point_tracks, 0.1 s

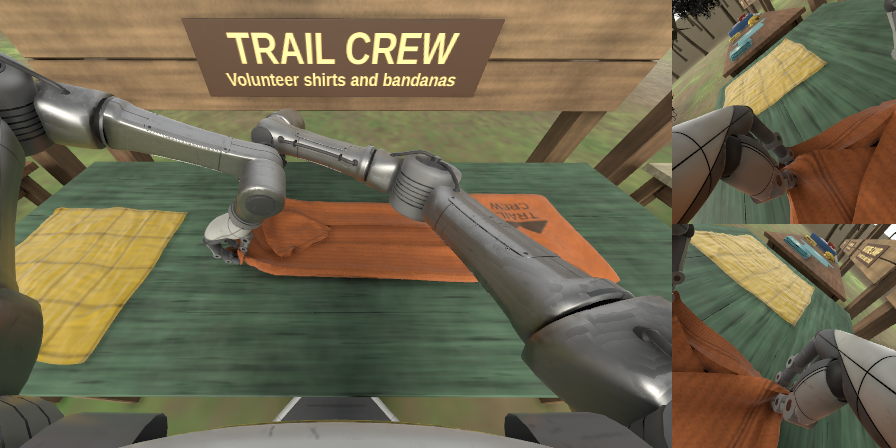R -228 -81 681, 0 66 75, -100 0 0, 0, tips 17 42 133, 25 57 136, 2 53 135, -12 50 131. L -235 66 552, 0 67 75, 100 0 0, 0, tips 17 -41 134, 26 -56 136, 2 -54 136, -11 -50 131. Base. Head 0 48. Camera 1320, 0 -67 -75
0: (247.5, 161.5, 0.591)
1: (262.4, 196.2, 0.681)
2: (255.7, 196.2, 0.681)
3: (0.017, 0.042, 0.133)
4: (0.025, 0.057, 0.136)
5: (0.002, 0.053, 0.135)
6: (-0.012, 0.050, 0.131)
10: (220.1, 216.0, 0.462)
11: (242.6, 250.0, 0.552)
12: (234.4, 250.0, 0.552)
13: (0.017, -0.041, 0.134)
14: (0.026, -0.056, 0.136)
15: (0.002, -0.054, 0.136)
16: (-0.011, -0.050, 0.131)
base: (0.000, 0.000, 0.000)
head: (0.000, 0.837)

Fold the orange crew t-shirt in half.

0: (250.5, 155.1, 0.577)
1: (265.2, 191.4, 0.666)
2: (258.4, 191.4, 0.666)
3: (0.022, 0.078, 0.115)
4: (0.020, 0.035, 0.124)
5: (0.006, 0.041, 0.128)
6: (-0.011, 0.051, 0.132)
10: (222.9, 209.3, 0.447)
11: (245.5, 245.4, 0.537)
12: (237.1, 245.4, 0.537)
13: (0.022, -0.079, 0.114)
14: (0.020, -0.034, 0.125)
15: (0.006, -0.040, 0.128)
16: (-0.011, -0.051, 0.131)
head: (-0.002, 0.837)
